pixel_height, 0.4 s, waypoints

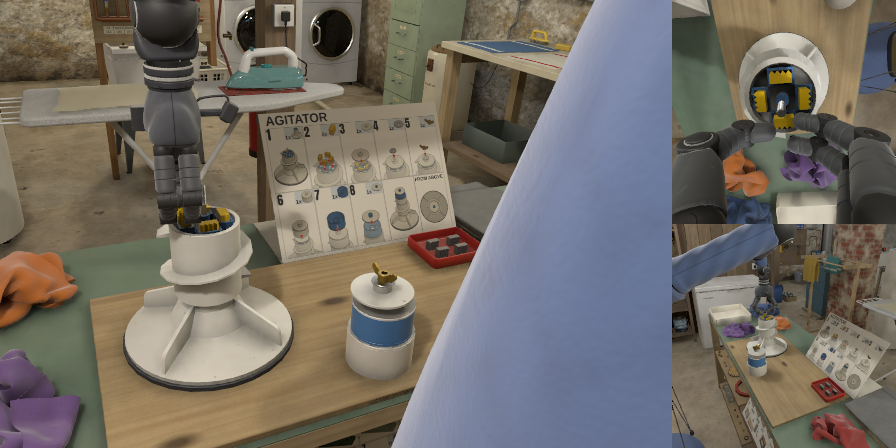R -202 347 711, -1 100 0, 30 1 -95, 16, tips 0 -21 159, 15 20 161, -15 15 159. Camera 576, 2 44 90, 100 -5 0

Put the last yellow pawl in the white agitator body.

R178217220500500500485t500502498i500496498m500500500
